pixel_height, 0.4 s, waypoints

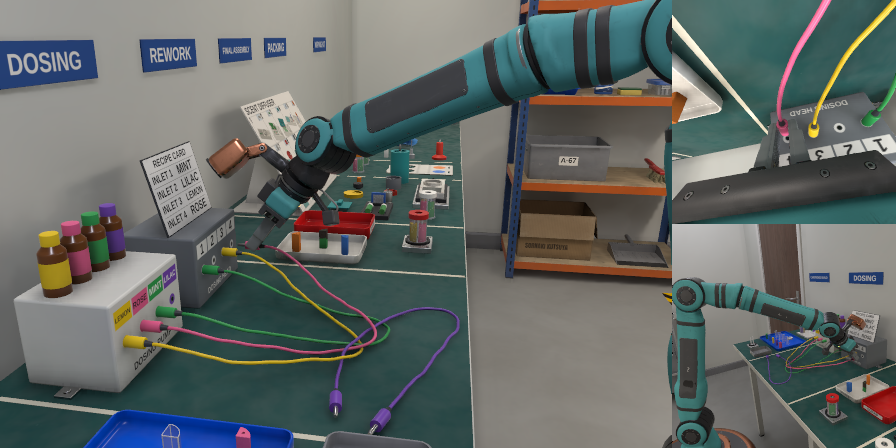R -149 354 997, -59 80 11, -19 -1 -98, 13. Camera 422, 0 31 95, 100 1 0

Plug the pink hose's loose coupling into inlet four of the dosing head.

R244239068501501500487
